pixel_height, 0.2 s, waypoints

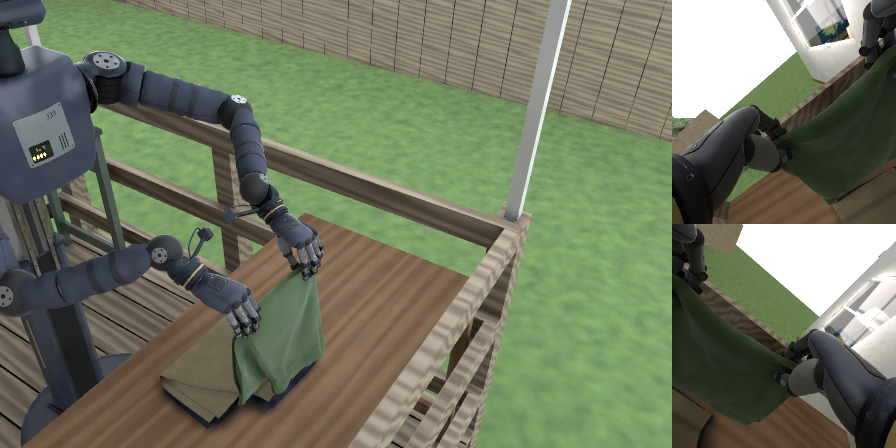R -166 915 904, 33 94 -11, 85 -35 -39, 5, tips 17 40 123, 20 60 126, 4 59 125, -13 55 122, -28 55 109. L -61 916 1066, 24 93 -26, -71 35 61, 3, tips 17 -40 123, 21 -59 126, 5 -58 125, -13 -54 122, -28 -54 109. Base. Camera 1224, 1 59 81, 100 -2 0

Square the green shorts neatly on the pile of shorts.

R253326311500500501495t500517493i500485495m500496498r501499499l500500500 L307274311500499501497t501481492i499514495m500504498r500501499l500500500 B500500500
